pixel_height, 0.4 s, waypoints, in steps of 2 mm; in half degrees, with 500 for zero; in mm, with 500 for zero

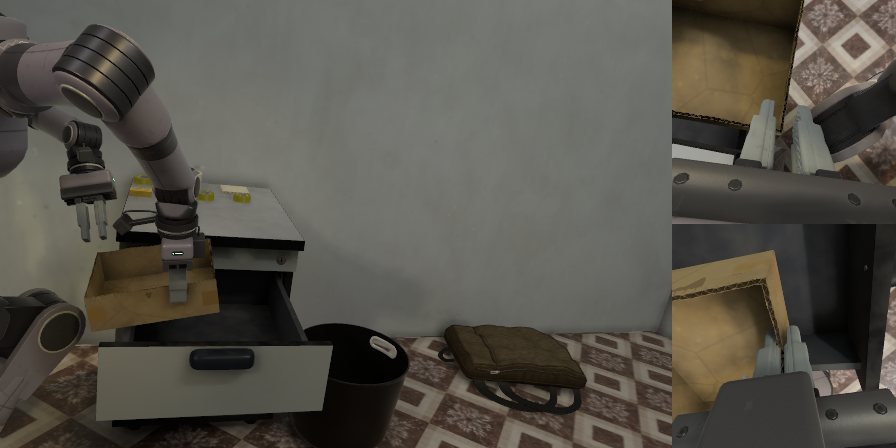R -221 421 885, 4 99 16, 29 14 -95, 7. L -423 376 1002, 35 80 -49, -93 23 -28, 20. Camera 919, 4 27 96, 99 -15 0

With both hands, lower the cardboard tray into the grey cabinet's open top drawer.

R177292249500500499497 L090207294500501501537
